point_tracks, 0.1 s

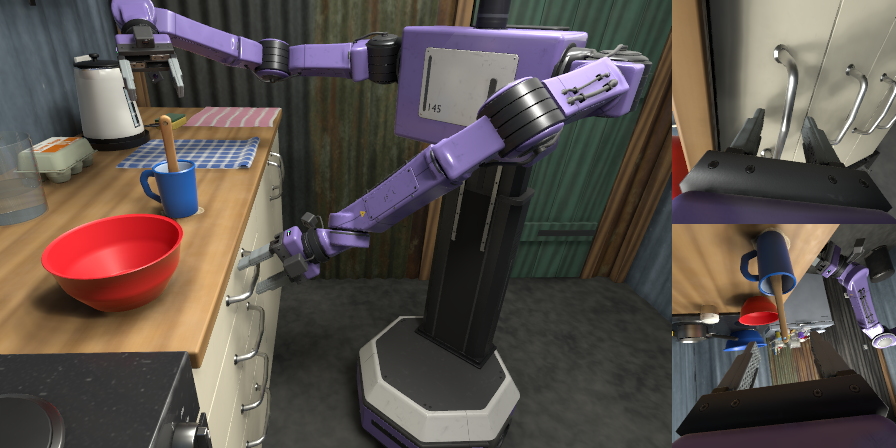R -327 -246 733, 38 84 -40, 89 -20 41, 70. L -161 100 786, -89 42 18, 46 78 44, 53. Camera 495, 2 -88 -47
0: (142.7, 44.2, 0.780)
1: (127.8, 89.5, 0.714)
2: (181.1, 86.3, 0.751)
10: (306.5, 249.2, 0.764)
11: (262.8, 287.5, 0.802)
12: (242.2, 260.4, 0.770)

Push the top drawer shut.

0: (143.0, 44.0, 0.780)
1: (128.1, 89.3, 0.714)
2: (181.4, 86.1, 0.751)
10: (307.1, 248.8, 0.763)
11: (263.3, 287.4, 0.801)
12: (242.7, 260.1, 0.769)
